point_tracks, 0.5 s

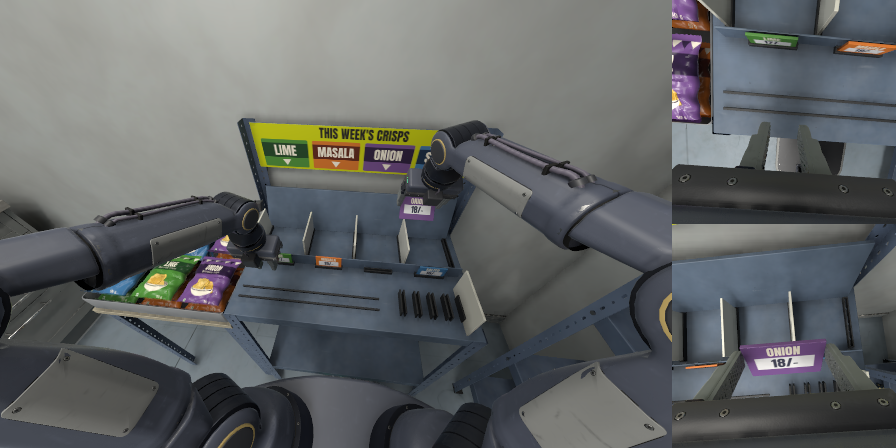R 217 -57 584, 5 33 94, 99 8 -8, 89. L -186 109 602, 2 58 81, 99 8 -8, 30. Base. Camera 1543, 0 -71 -70
0: (435.2, 177.3, 0.471)
1: (397.0, 199.8, 0.589)
2: (439.8, 202.7, 0.580)
10: (251.4, 240.6, 0.505)
11: (274.8, 264.5, 0.600)
12: (256.9, 262.8, 0.604)
base: (0.000, 0.000, 0.000)

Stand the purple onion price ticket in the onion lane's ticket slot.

0: (398.7, 224.9, 0.484)
1: (372.2, 224.7, 0.607)
2: (406.8, 227.3, 0.600)
10: (251.3, 240.6, 0.505)
11: (274.7, 264.5, 0.601)
12: (256.9, 262.8, 0.605)
